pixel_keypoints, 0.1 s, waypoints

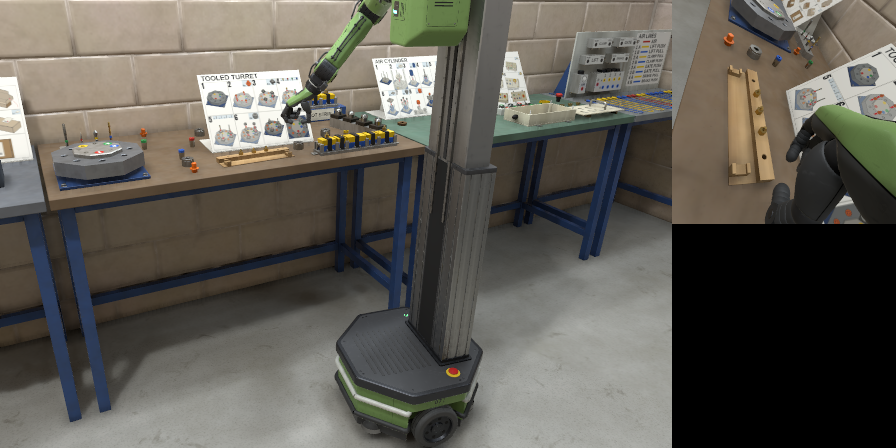R -144 -367 2025, -1 89 45, -100 -3 2, 16, tips 17 25 106, 17 69 108, 6 43 74, -10 40 66. Base. Camera 1472, 3 -91 -41

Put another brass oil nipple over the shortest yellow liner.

R460303500466351500454351500t500500500i500500501m500500500r500500499 B519500520
